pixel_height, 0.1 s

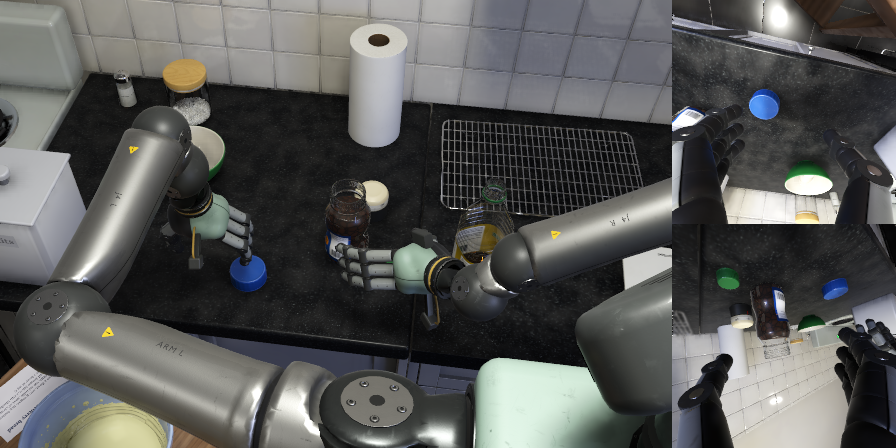R 77 924 754, -50 49 72, -85 -12 -51, 121, tips 0 -70 145, 23 69 146, 0 69 146, -23 69 146. L -201 948 778, 3 97 23, -100 3 2, 93, tips 0 56 145, 23 -55 147, 0 -55 147, -23 -55 147. Camera 1087, 0 75 66, 100 0 0

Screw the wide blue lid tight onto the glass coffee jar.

R382247148507498502500t500500500i500500501m500500501r500500501 L219244127493483497501t500500500i500500500m500500500r500500500
